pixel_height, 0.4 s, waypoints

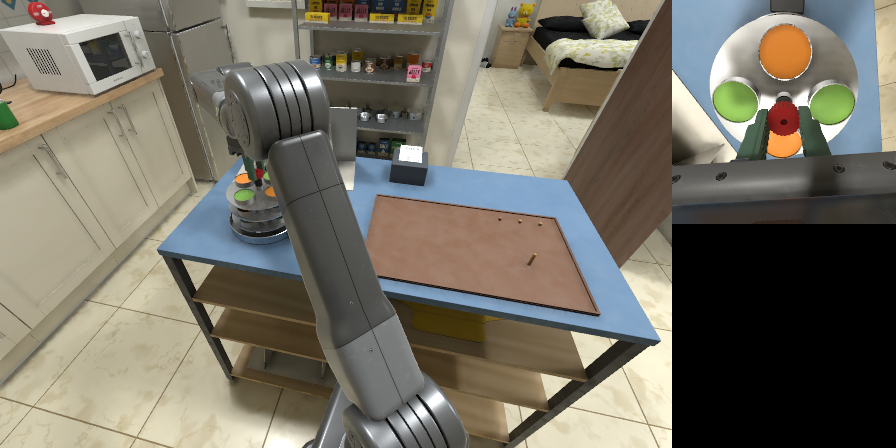R -207 442 708, 0 100 0, -43 0 -90, 28. Base. Camera 616, 0 66 75, 100 0 0

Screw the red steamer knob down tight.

R256171173500539500495 B500500500
